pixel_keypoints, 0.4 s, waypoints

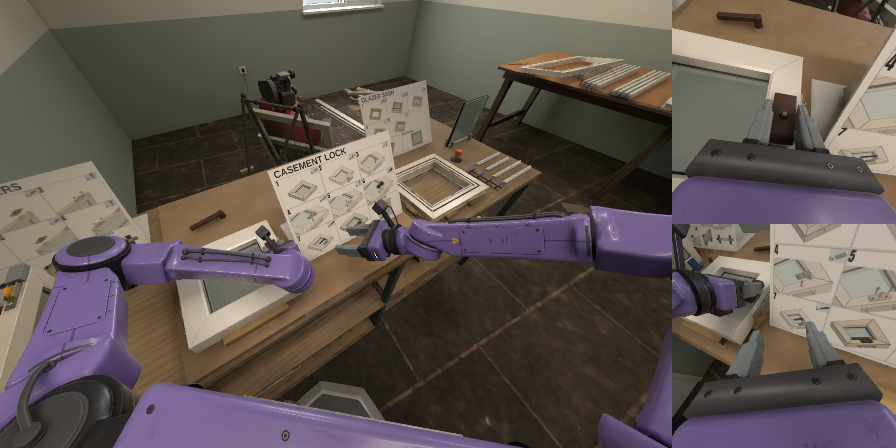R 29 43 600, -76 6 64, 44 -68 58, 59. L -183 71 656, -44 -14 88, 84 -42 35, 32. Base. Head 8 49. Camera 1495, 0 -65 -76

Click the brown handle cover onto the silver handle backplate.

R550523499503539501515507500 L446550493440531487434536504 B500500500 E501500
